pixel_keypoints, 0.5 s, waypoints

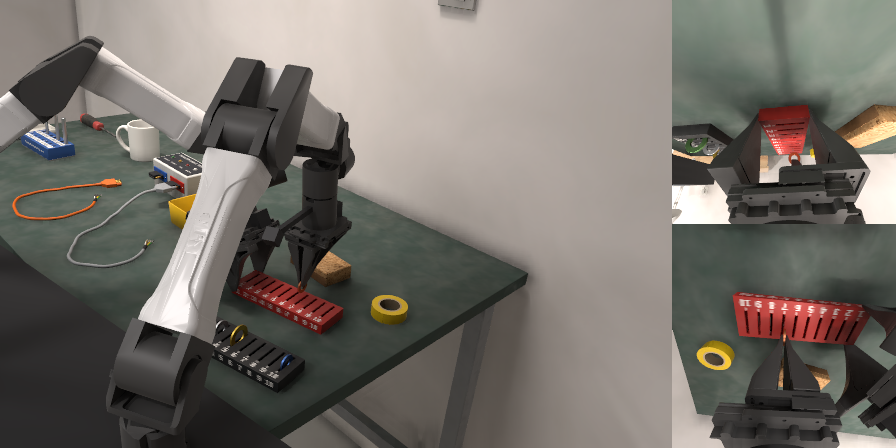R -56 92 987, -4 87 49, -83 -30 47, 2. L -162 96 1052, 30 94 17, 55 -32 77, 64. Camera 573, 8 -90 -43

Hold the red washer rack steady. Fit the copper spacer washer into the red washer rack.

R467497503469593502462588500 L387484500423566498394591502
